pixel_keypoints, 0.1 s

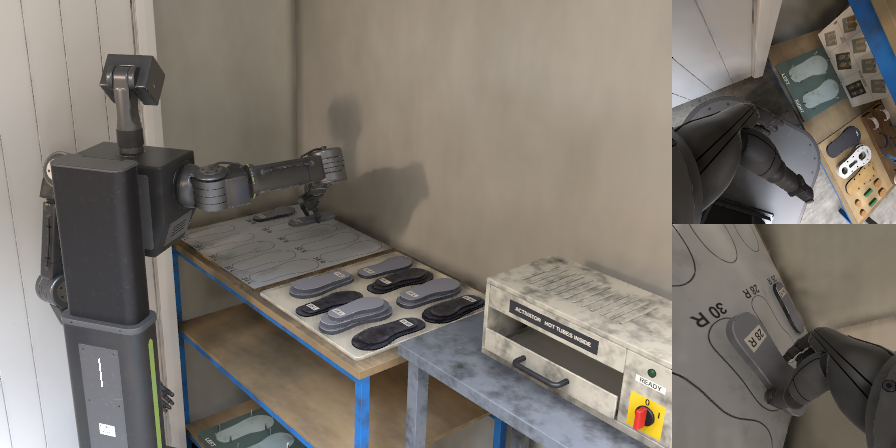R -73 -20 2557, 27 81 52, -59 -29 75, 27, tips 12 12 104, 13 66 105, 6 38 53, -8 36 47, -18 35 43. L -485 513 2381, 82 56 -12, 20 -47 -86, 81, tips 13 10 103, 18 -89 104, 3 -90 105, -10 -90 102, -24 -88 86. Base. Camera 1804, 0 -93 -36

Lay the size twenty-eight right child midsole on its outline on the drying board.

R464442501478490503473486499t501514498i501486498m500500500r500500500l500500500 L303724500335752500334766500t500500500r500500500l500500500 B500500500
